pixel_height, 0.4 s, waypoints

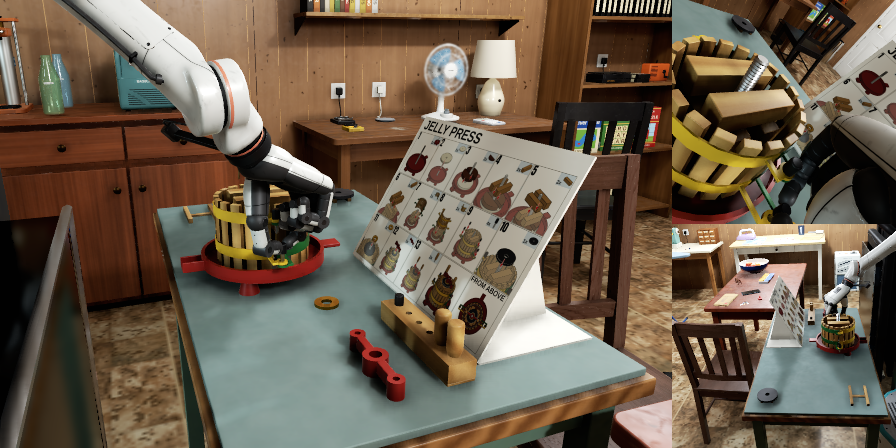R -80 319 826, 3 100 2, 61 -3 79, 1, tips 24 49 154, 26 80 156, 9 63 91, -15 60 82, -31 59 74. Base. Camera 414, 0 31 95, 100 0 0

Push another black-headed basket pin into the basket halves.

R284258085500500500499t501504499i501497498m500500500r500500500l501500500 B500500500
